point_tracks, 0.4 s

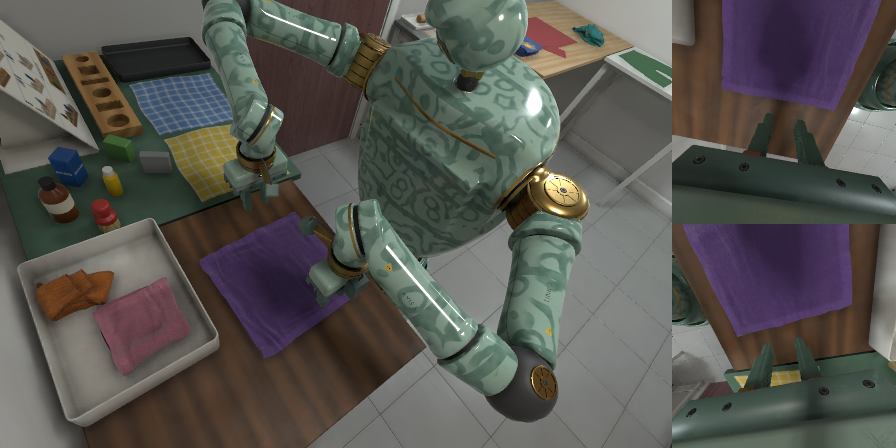R -169 -49 746, -19 56 81, -78 41 -47, 30. L -9 130 651, -22 58 78, 77 -40 51, 30. Base. Camera 716, 21 -59 -78
0: (255.3, 160.0, 0.650)
1: (265.3, 195.6, 0.758)
2: (244.2, 204.6, 0.735)
10: (345.7, 260.7, 0.557)
11: (340.4, 286.6, 0.664)
12: (319.3, 300.2, 0.638)
base: (0.000, 0.000, 0.000)

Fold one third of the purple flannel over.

0: (279.2, 165.7, 0.702)
1: (285.4, 197.7, 0.811)
2: (264.1, 207.1, 0.784)
10: (363.0, 253.1, 0.616)
11: (355.7, 277.6, 0.724)
12: (334.9, 291.3, 0.694)
